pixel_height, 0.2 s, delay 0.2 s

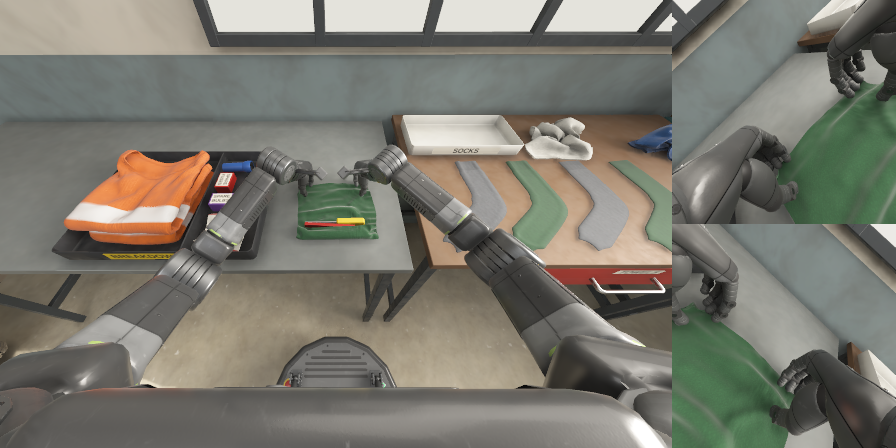R 80 543 528, -3 100 5, -21 -6 98, 28, tips 15 25 125, 21 68 126, 4 69 125, -13 68 121, -27 71 109. L -97 542 526, 3 100 6, -21 6 -98, 27, tips 15 -25 124, 21 -68 126, 2 -67 125, -13 -69 122, -28 -71 109. Base. Head 0 52. Camera 562, 0 82 57, 100 0 0

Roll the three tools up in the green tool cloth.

R359188013500500500499t500500500i501500500m500500500r500499500l500500500 L306188014500500500501t500500500i500500500m502498501r500500500l500500500
